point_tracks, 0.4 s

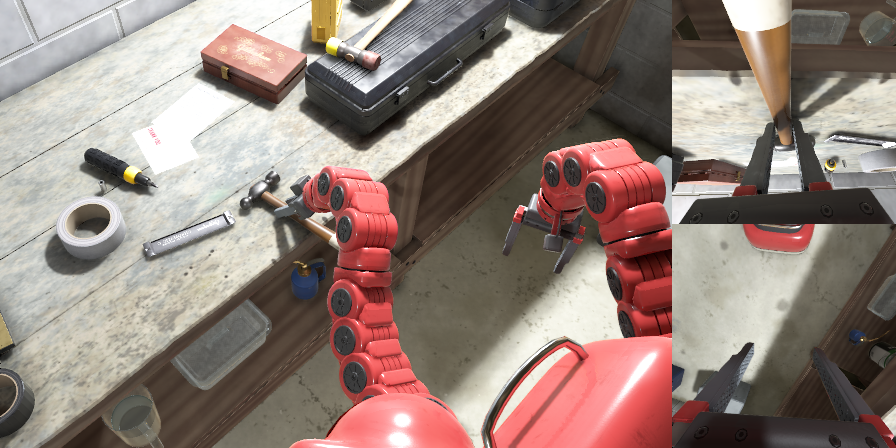R 345 58 1124, -2 59 81, -92 -33 22, 80. L -101 -34 1290, -49 13 86, -62 64 -45, 23. Camera 1045, 2 -59 -81
0: (552.3, 214.9, 1.028)
1: (560.7, 266.0, 1.113)
2: (504.4, 246.5, 1.135)
10: (312.3, 196.3, 1.186)
11: (277.7, 213.0, 1.280)
12: (291.8, 199.4, 1.299)

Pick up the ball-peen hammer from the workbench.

0: (552.5, 214.9, 1.028)
1: (560.9, 266.0, 1.113)
2: (504.5, 246.6, 1.135)
10: (300.5, 197.9, 1.185)
11: (278.8, 204.6, 1.294)
12: (287.2, 200.1, 1.301)
